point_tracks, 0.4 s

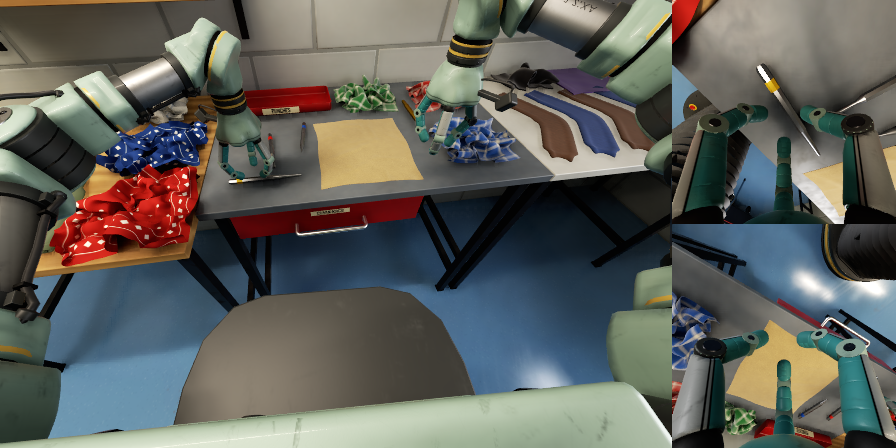R 207 -171 520, 0 62 78, -99 13 -10, 37, tips 0 -28 145, 22 13 144, -22 13 144. L -199 -130 596, 0 62 79, -13 -78 61, 42, tips 0 30 146, 25 -15 145, -25 -14 145. Base. Head -5 51. Camera 1211, 0 -62 -78
0: (456.8, 79.0, 0.426)
1: (447.7, 139.7, 0.523)
2: (421.8, 142.2, 0.517)
3: (0.000, -0.028, 0.145)
4: (0.022, 0.013, 0.144)
5: (-0.022, 0.013, 0.144)
10: (235.7, 121.0, 0.502)
11: (252.3, 160.1, 0.615)
12: (250.3, 177.0, 0.577)
13: (0.000, 0.030, 0.146)
14: (0.025, -0.015, 0.145)
15: (-0.025, -0.014, 0.145)
base: (0.000, 0.000, 0.000)
head: (-0.082, 0.897)

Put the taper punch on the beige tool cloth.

0: (456.9, 78.4, 0.426)
1: (450.2, 139.0, 0.523)
2: (419.2, 142.0, 0.516)
3: (0.000, -0.032, 0.147)
4: (0.028, 0.016, 0.146)
5: (-0.028, 0.016, 0.146)
10: (236.4, 121.1, 0.502)
11: (252.8, 159.5, 0.617)
12: (250.8, 178.1, 0.575)
13: (0.000, 0.033, 0.147)
14: (0.028, -0.017, 0.147)
15: (-0.028, -0.016, 0.147)
